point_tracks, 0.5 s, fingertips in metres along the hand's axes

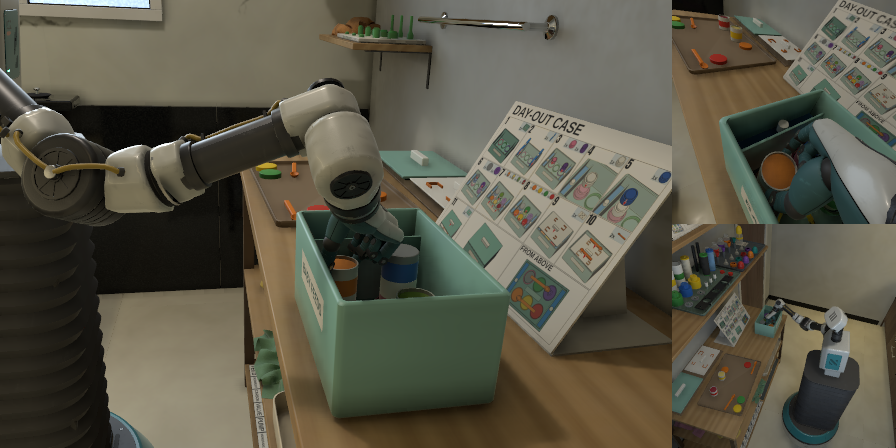R 9 55 796, -30 79 53, 67 -22 71, 29, tips 15 16 124, 15 75 125, 6 45 62, -10 42 56, -22 42 51. Base. Camera 1186, 4 -94 -34
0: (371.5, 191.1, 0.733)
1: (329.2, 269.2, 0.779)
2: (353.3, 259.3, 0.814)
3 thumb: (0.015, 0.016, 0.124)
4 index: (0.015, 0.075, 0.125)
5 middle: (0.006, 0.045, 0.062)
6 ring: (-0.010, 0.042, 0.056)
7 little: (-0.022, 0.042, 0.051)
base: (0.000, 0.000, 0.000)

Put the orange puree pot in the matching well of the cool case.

0: (370.3, 207.0, 0.740)
1: (332.7, 281.8, 0.791)
2: (349.0, 274.7, 0.815)
3 thumb: (0.016, 0.034, 0.121)
4 index: (0.017, 0.058, 0.122)
5 middle: (0.006, 0.045, 0.063)
6 ring: (-0.010, 0.043, 0.056)
7 little: (-0.021, 0.041, 0.051)
